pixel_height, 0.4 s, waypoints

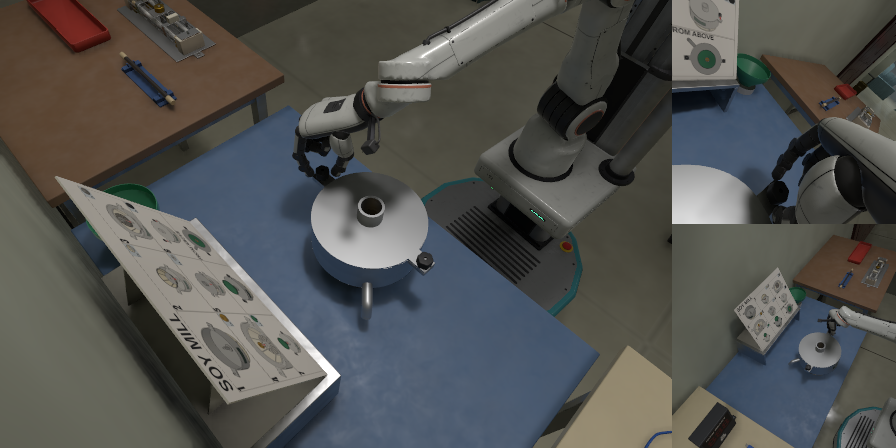R -2 727 636, 0 100 0, -93 0 37, 15, tips 10 41 176, 34 92 178, 9 64 99, -14 58 88, -31 57 79. Base. Camera 888, 3 83 56, 100 -4 0

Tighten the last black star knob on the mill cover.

R322168162500500500485t503522498i500478495m500500499r500500499l500500500 B500500500
